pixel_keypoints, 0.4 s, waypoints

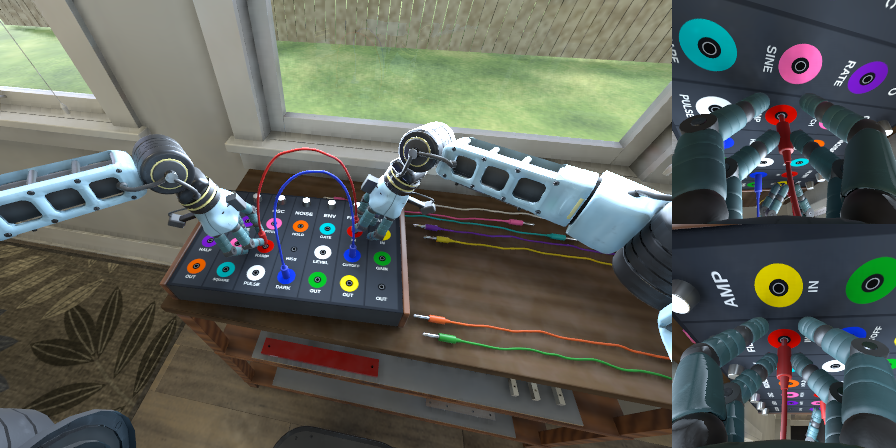R 63 2 596, -36 56 75, -18 75 -64, 23, tips 19 -20 131, 19 19 131, -19 13 132, -19 -12 133. L -174 30 565, 31 52 80, -13 -81 58, 23, tips 19 20 131, 19 -20 131, -19 -11 131, -19 13 131. Base. Camera 537, 0 -67 -75

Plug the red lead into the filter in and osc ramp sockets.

R553431478529483478528501484t500503500i500498500m500501500r500498500 L379453489415502482414524484t500498500i500501500m500500498r500501501 B500500500
